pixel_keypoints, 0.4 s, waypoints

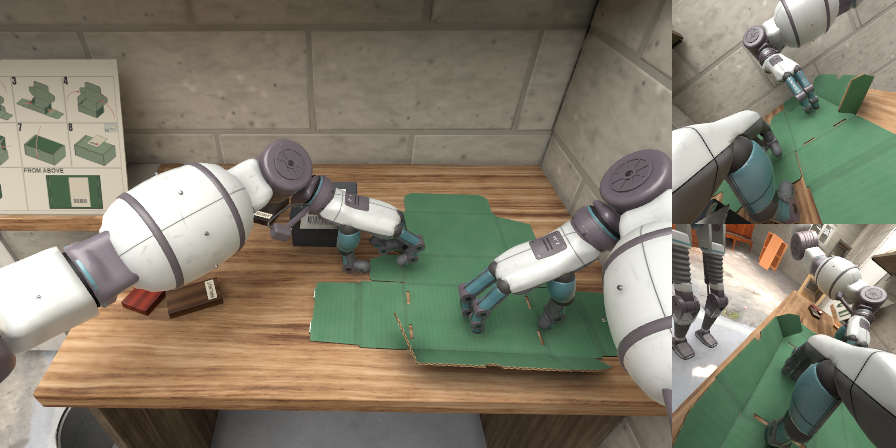R 265 144 654, 1 76 65, -100 -1 2, 82, tips 22 6 153, 31 108 155, 6 108 154. L 87 74 757, 29 73 62, -96 20 21, 28, tips 24 -24 135, 25 -89 136, 9 -54 93. Base. Camera 1379, -1 -76 -65

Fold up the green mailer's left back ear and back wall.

R690569517706648513636648517t499500500i499501500m499502501 L517482496546555484562546481t500495498i500500500m500500499 B500500500
